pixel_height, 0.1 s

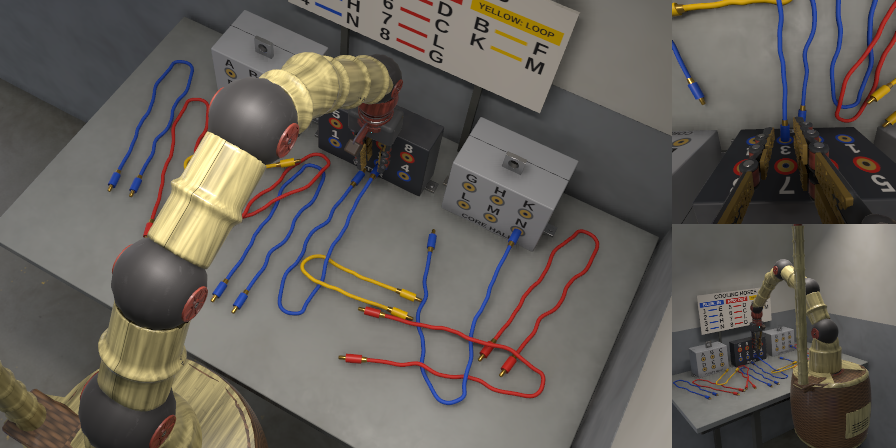R 105 1327 903, 4 100 8, -88 0 48, 26. Base. Camera 1450, 2 87 50, 100 -2 0

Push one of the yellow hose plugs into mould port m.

R363166153499500500500 B500500500
